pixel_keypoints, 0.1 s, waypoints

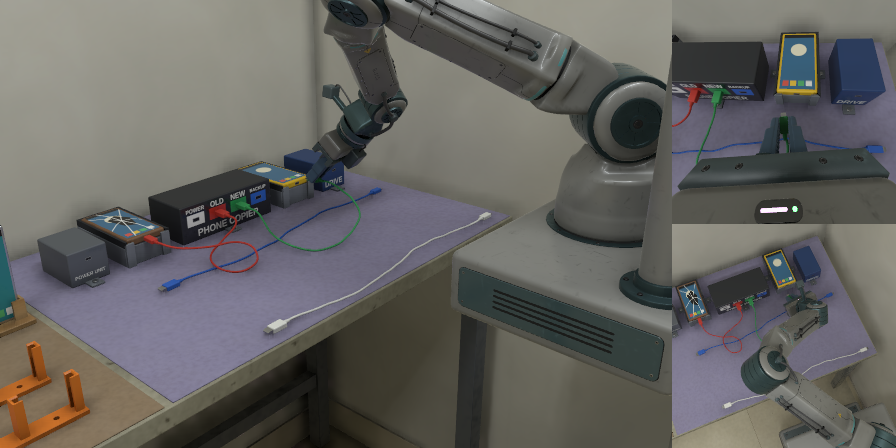R -38 -97 1418, -54 55 64, 57 -32 76, 12. Camera 537, -2 -92 -38

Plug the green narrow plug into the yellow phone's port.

R505380524472436531478432523
